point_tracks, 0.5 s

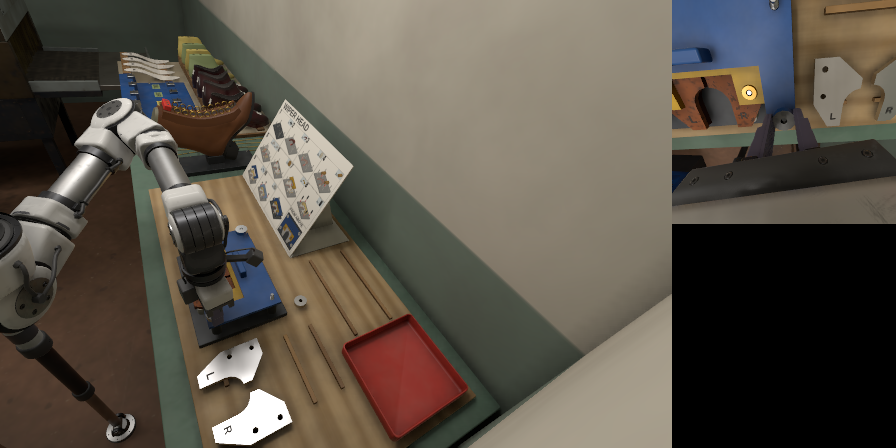R -239 173 609, -14 75 65, 61 58 -54, 27. Base. Camera 649, 15 -75 -65
0: (204.9, 271.7, 0.531)
1: (208.0, 302.7, 0.621)
2: (217.6, 320.4, 0.596)
base: (0.000, 0.000, 0.000)

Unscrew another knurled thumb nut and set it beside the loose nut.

0: (205.3, 270.1, 0.530)
1: (207.5, 310.4, 0.606)
2: (218.4, 310.0, 0.610)
